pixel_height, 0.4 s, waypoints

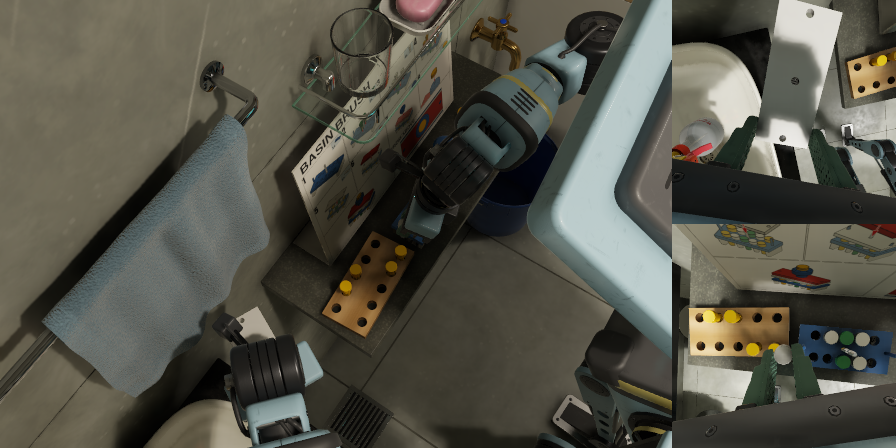R 52 1011 492, -30 95 9, 30 1 95, 19. L -135 927 208, -8 99 14, 87 0 50, 57. Base. Camera 1101, -6 90 44, 100 6 0

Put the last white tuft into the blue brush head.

R432202075500534499495 L279387174500500500490 B500500500
